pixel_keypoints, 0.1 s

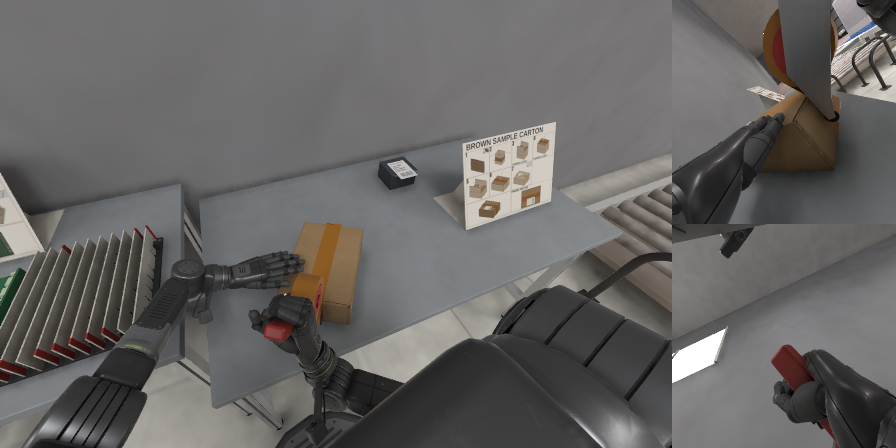R -137 143 436, -90 -42 -7, 42 -82 -40, 0, tips 27 53 113, 21 43 87, 6 32 77, -8 26 74, -20 25 71. L -168 177 735, 41 50 76, -83 54 9, 29, tips 55 -104 74, 27 -143 97, 5 -153 102, -17 -145 97, -40 -123 85. Base. Head -32 46. Camera 700, 0 -69 -72

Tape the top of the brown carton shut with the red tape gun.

R478690473408656468411644464t501513493i499494498m500499495r500500497l500500495 L412574508434603505444593509t500500500i501507507m502511510r499502503l501500500 E501500
